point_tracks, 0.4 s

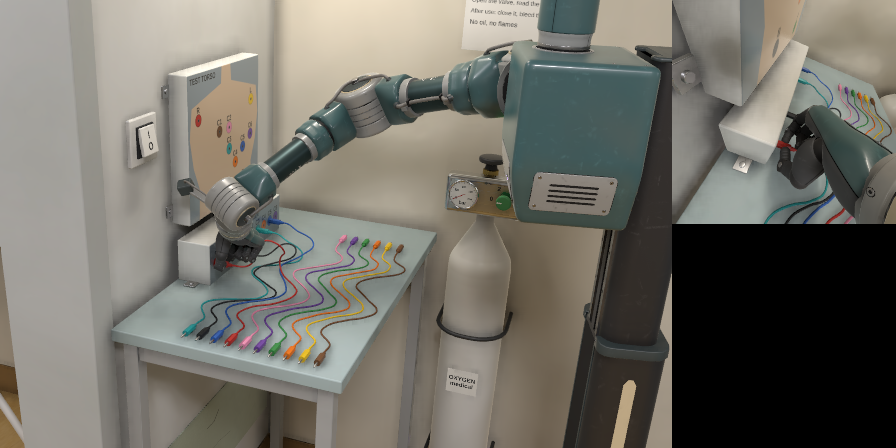R -220 85 1502, -35 82 45, 37 -32 87, 0, tips 14 37 106, 19 56 109, 7 45 63, -10 43 56, -22 42 51. Base. Camera 656, 4 -93 -36
0: (240.1, 215.6, 1.448)
1: (219.7, 268.4, 1.493)
2: (224.7, 264.6, 1.510)
3: (0.014, 0.037, 0.106)
4: (0.019, 0.056, 0.109)
5: (0.007, 0.045, 0.063)
6: (-0.010, 0.043, 0.056)
7: (-0.022, 0.042, 0.051)
base: (0.000, 0.000, 0.000)

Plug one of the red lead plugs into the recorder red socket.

0: (240.0, 215.1, 1.447)
1: (219.4, 268.4, 1.491)
2: (225.2, 264.0, 1.511)
3: (0.013, 0.035, 0.106)
4: (0.018, 0.060, 0.109)
5: (0.007, 0.044, 0.063)
6: (-0.010, 0.042, 0.056)
7: (-0.021, 0.042, 0.051)
